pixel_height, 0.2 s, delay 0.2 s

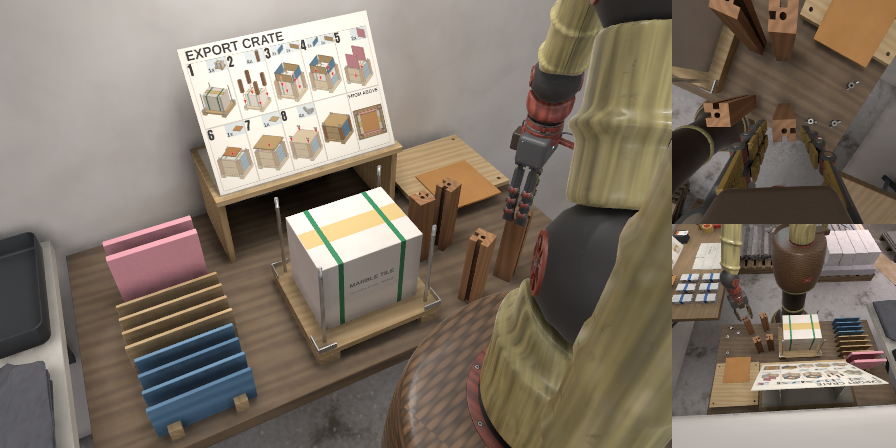R 358 714 840, 0 100 0, 59 0 80, 54. Base. Camera 917, -2 67 74, 100 3 0

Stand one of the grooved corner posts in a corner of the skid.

R517219162501501500460 B500500500
